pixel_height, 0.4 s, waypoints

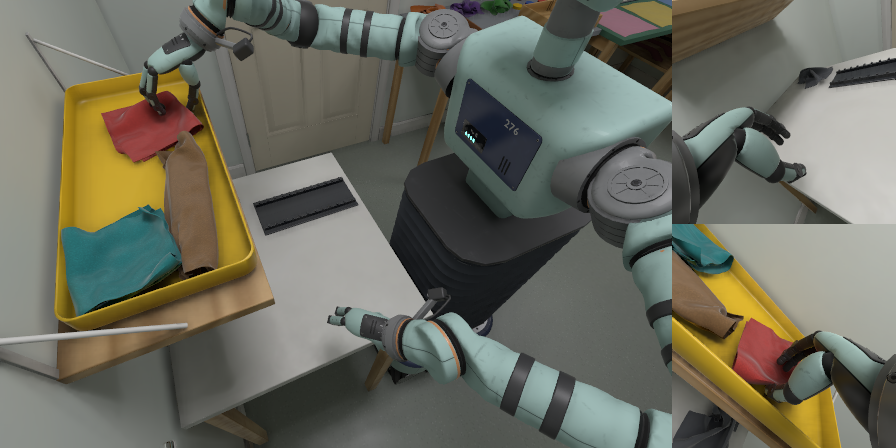R -259 344 493, -18 98 -9, -89 -20 -40, 31, tips 13 18 105, 18 61 106, 4 61 106. L 51 597 222, -10 94 33, 97 17 -19, 40, tips 13 -13 105, 18 -66 105, 3 -66 106. Base. Camera 709, 2 80 59, 100 -3 0

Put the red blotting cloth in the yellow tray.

R175103371501500497503t500497500i500502500m500503500 L354320112500500500500t500500500i500500501m500500500
